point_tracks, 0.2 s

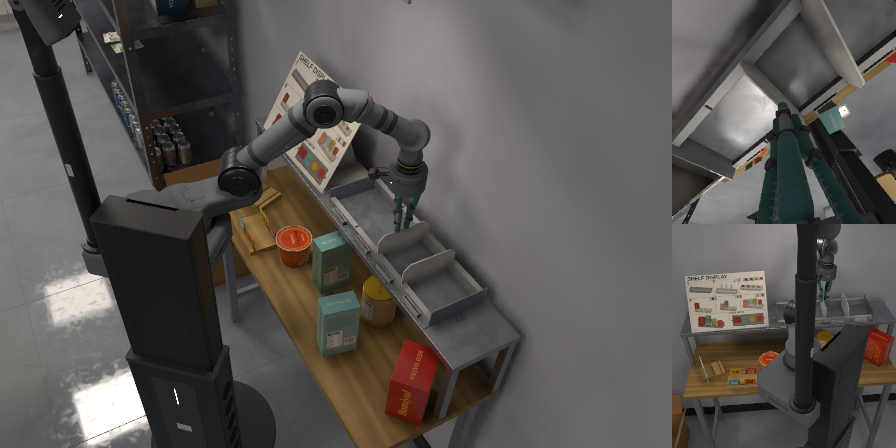R 178 0 1697, -4 73 69, 48 62 -62, 18. Base. Camera 1512, 4 -73 -68
0: (404.4, 190.0, 1.615)
1: (395.7, 218.9, 1.709)
2: (403.2, 227.4, 1.685)
base: (0.000, 0.000, 0.000)

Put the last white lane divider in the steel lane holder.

0: (394.3, 181.0, 1.623)
1: (386.1, 210.3, 1.717)
2: (393.7, 218.6, 1.694)
